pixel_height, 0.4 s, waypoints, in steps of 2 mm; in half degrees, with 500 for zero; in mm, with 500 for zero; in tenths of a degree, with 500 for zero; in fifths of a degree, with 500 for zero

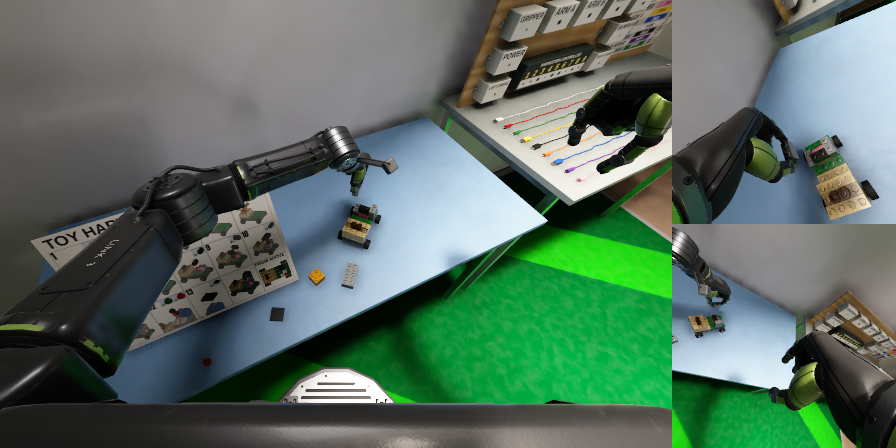R 358 244 304, 0 100 -1, -17 1 99, 27, tips 15 17 124, 15 76 125, 6 43 74, -10 41 66, -21 39 60. L 58 527 507, 0 100 -1, -38 -1 -93, 15, tips 15 -25 124, 15 -66 125, 6 -45 62, -10 -43 56, -22 -42 51. Base. Head 0 54. Camera 1417, 0 81 59, 100 0 0

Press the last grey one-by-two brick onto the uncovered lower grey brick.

R590149586501501500501t500500500i500500500m500500499r500500499l501500500 L355198419500503499485t501483496i503516495m500500500r500501500l500500500 B500500500
